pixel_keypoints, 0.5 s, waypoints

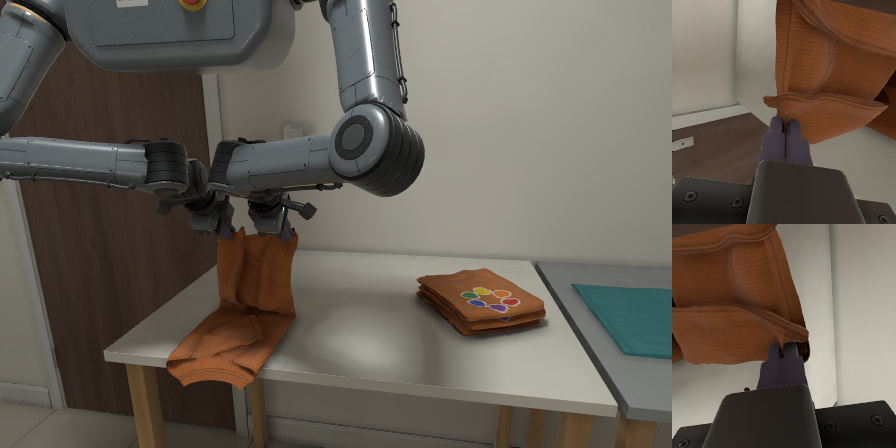R -113 22 985, 17 48 86, 13 -87 47, 4. L -250 18 1013, 16 48 86, -13 87 -47, 6. Base. Camera 467, -2 -96 -26

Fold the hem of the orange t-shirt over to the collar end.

R442485558456529552457519549 L381482556400527550401516547 B500500500
